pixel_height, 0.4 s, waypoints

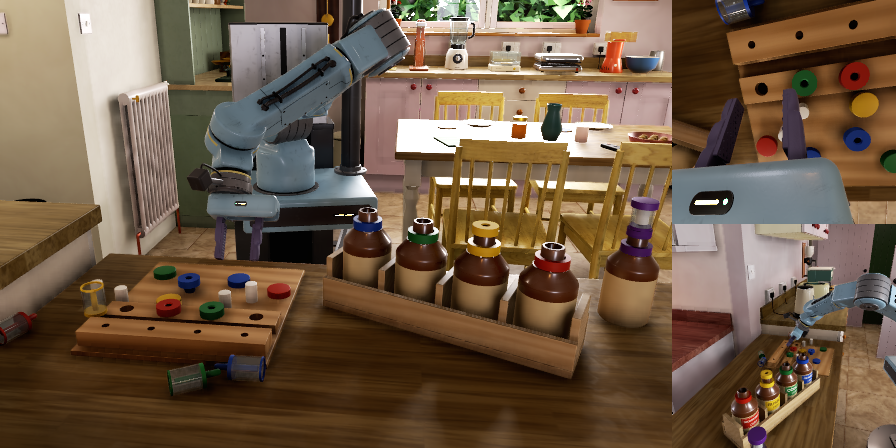R -168 337 791, -5 83 -56, -100 0 8, 42. Base. Camera 464, 0 35 94, 100 -1 0

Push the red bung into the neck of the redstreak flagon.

R158278079500515500500 B500500500
